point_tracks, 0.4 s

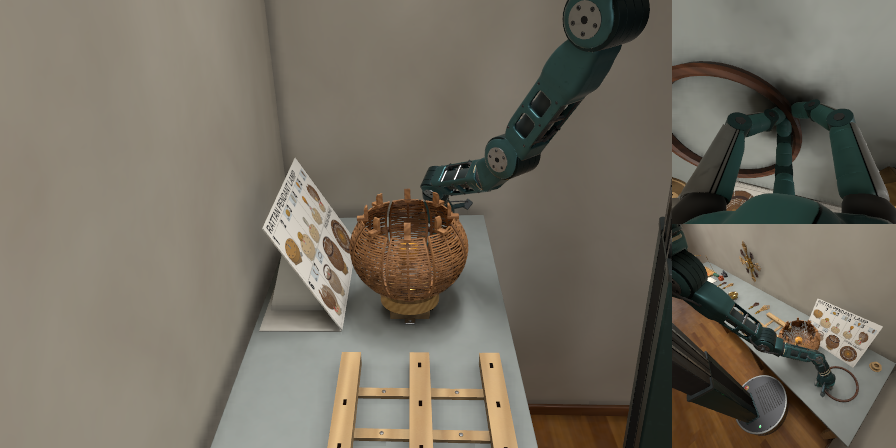R 267 69 1726, 4 88 47, -20 47 -86, 4, tips 0 -6 151, 16 9 151, -5 3 151. Base. Camera 855, -7 -89 -44
0: (435.9, 208.9, 1.669)
1: (434.4, 246.4, 1.736)
2: (433.8, 250.8, 1.716)
3: (0.000, -0.006, 0.151)
4: (0.016, 0.009, 0.151)
5: (-0.005, 0.003, 0.151)
base: (0.000, 0.000, 0.000)

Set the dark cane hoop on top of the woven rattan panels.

0: (436.0, 205.5, 1.665)
1: (434.7, 241.3, 1.741)
2: (433.5, 249.6, 1.703)
3: (0.000, 0.018, 0.134)
4: (-0.015, -0.009, 0.128)
5: (0.024, -0.014, 0.124)
